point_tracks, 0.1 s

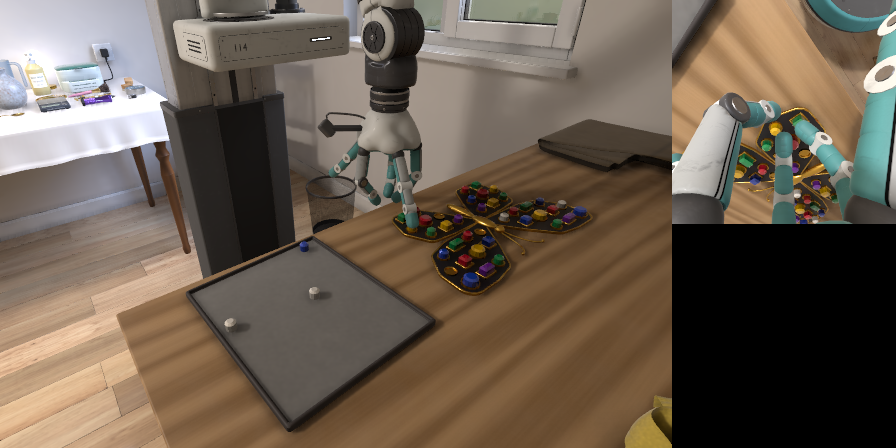R 85 -51 691, 2 86 52, 84 -29 45, 22, tips 0 -19 146, 110 -36 132, 11 16 148, -11 15 147, -109 -35 133. Camera 385, -2 -86 -52
0: (387.2, 125.4, 0.629)
1: (374.6, 196.6, 0.682)
2: (393.5, 190.4, 0.701)
3: (0.000, -0.019, 0.146)
4: (0.110, -0.036, 0.132)
5: (0.011, 0.016, 0.148)
6: (-0.011, 0.015, 0.147)
7: (-0.109, -0.035, 0.133)

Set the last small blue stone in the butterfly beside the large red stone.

0: (360.7, 124.3, 0.607)
1: (348.8, 197.8, 0.660)
2: (370.8, 191.8, 0.677)
3: (0.000, -0.020, 0.146)
4: (0.113, -0.037, 0.129)
5: (0.011, 0.016, 0.147)
6: (-0.011, 0.015, 0.146)
7: (-0.113, -0.037, 0.129)
